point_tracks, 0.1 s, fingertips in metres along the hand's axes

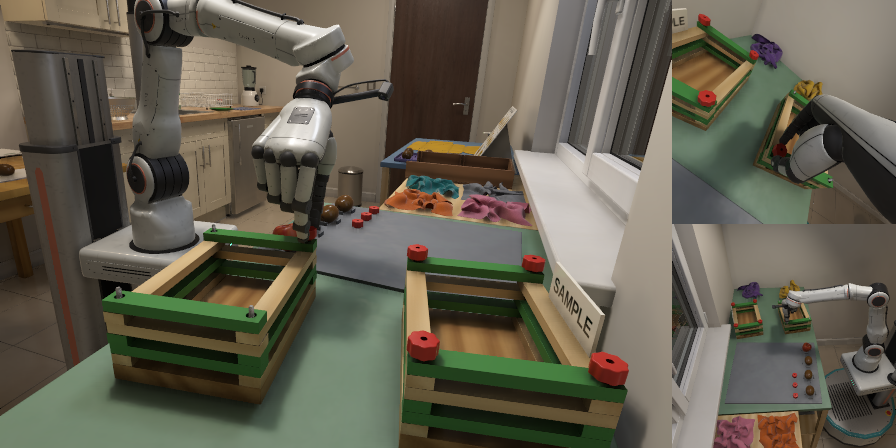R -44 1 653, -3 95 32, -26 30 -92, 12, tips 22 44 176, 22 92 178, 10 63 91, -14 60 82, -32 58 74. Base. Camera 347, 4 -95 -32
0: (308.1, 147.0, 0.615)
1: (310.4, 220.5, 0.668)
2: (303.8, 226.7, 0.639)
3 thumb: (0.022, 0.044, 0.176)
4 index: (0.022, 0.092, 0.178)
5 middle: (0.010, 0.063, 0.091)
6 ring: (-0.014, 0.060, 0.082)
7 little: (-0.032, 0.058, 0.074)
base: (0.000, 0.000, 0.000)

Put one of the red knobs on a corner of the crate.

0: (308.1, 146.9, 0.615)
1: (310.5, 220.5, 0.668)
2: (303.8, 226.7, 0.638)
3 thumb: (0.009, 0.045, 0.176)
4 index: (0.033, 0.091, 0.178)
5 middle: (0.009, 0.063, 0.094)
6 ring: (-0.015, 0.060, 0.084)
7 little: (-0.031, 0.058, 0.077)
